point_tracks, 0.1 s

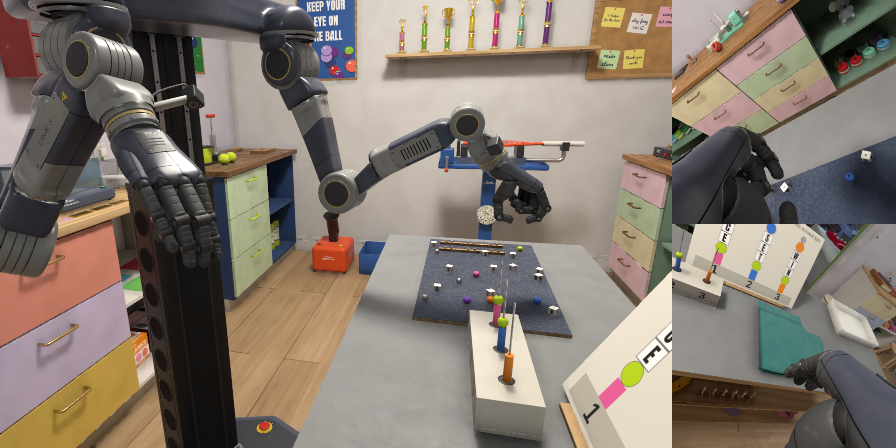R -186 21 527, 2 96 28, 75 17 -64, 96, tips 15 -12 123, 21 106 124, 4 106 125, -13 107 122, -28 104 102. L 373 2 884, 2 96 27, -100 0 6, 13, tips 17 -27 106, 18 -66 108, 6 -43 74, -10 -41 66, -21 -39 59. Base. Camera 412, -2 -96 -28
0: (170.4, 140.7, 0.493)
1: (159.0, 231.8, 0.563)
2: (209.6, 250.6, 0.490)
3: (0.015, -0.012, 0.123)
4: (0.021, 0.106, 0.124)
5: (0.004, 0.106, 0.125)
6: (-0.013, 0.107, 0.122)
7: (-0.028, 0.104, 0.102)
10: (523.6, 165.2, 0.851)
11: (509.5, 223.8, 0.885)
12: (525.9, 223.8, 0.883)
13: (0.017, -0.027, 0.106)
14: (0.018, -0.066, 0.108)
15: (0.006, -0.043, 0.074)
16: (-0.010, -0.041, 0.066)
17: (-0.021, -0.039, 0.059)
base: (0.000, 0.000, 0.000)

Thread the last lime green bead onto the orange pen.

0: (170.4, 140.8, 0.493)
1: (159.0, 231.8, 0.563)
2: (209.6, 250.8, 0.490)
10: (524.0, 169.7, 0.900)
11: (510.7, 225.2, 0.933)
12: (526.1, 225.0, 0.932)
13: (0.017, -0.026, 0.106)
14: (0.017, -0.067, 0.107)
15: (0.007, -0.043, 0.074)
